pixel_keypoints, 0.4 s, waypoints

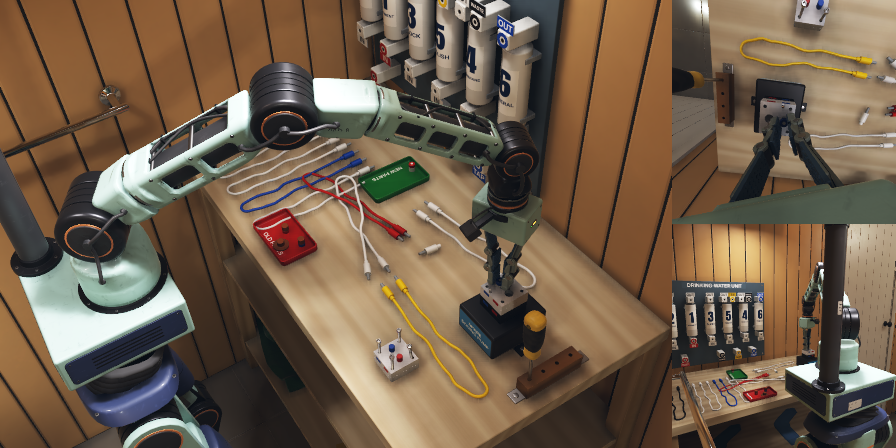R 285 89 1375, 9 71 70, -79 -38 48, 13. Base. Camera 2037, -9 -71 -70

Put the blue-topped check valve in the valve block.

R667502500675584498650567503 B500500500
